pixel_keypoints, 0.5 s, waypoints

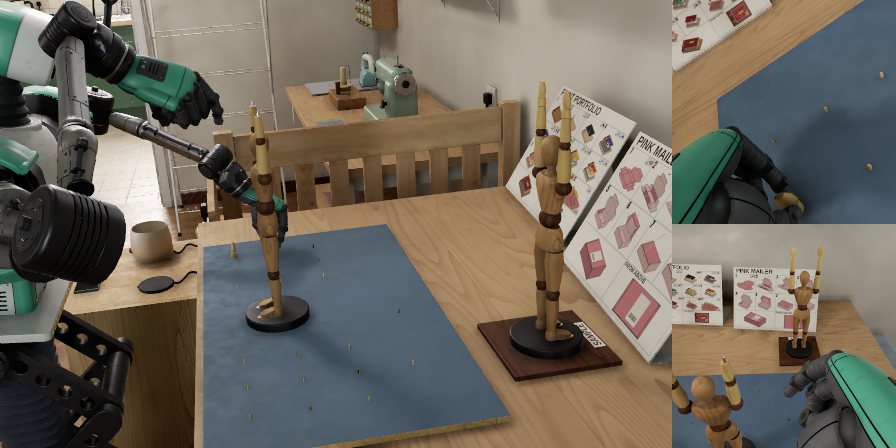R -220 -160 1153, 16 55 82, 98 0 -19, 47, tips 15 4 124, 15 89 125, 6 44 74, -10 41 66, -21 39 59. L -140 42 1707, 9 97 24, -98 12 -13, 0, tips 15 -37 124, 16 -55 125, 6 -44 68, -10 -40 61, -21 -39 55. Base. Camera 679, -7 -93 -36

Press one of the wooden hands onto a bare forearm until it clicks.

R328256500336342500375340500t500501500i500500500m500500501r500500500l500500500 L430440497t502484494i503517493m500500496r499499496l500499497 B500500500
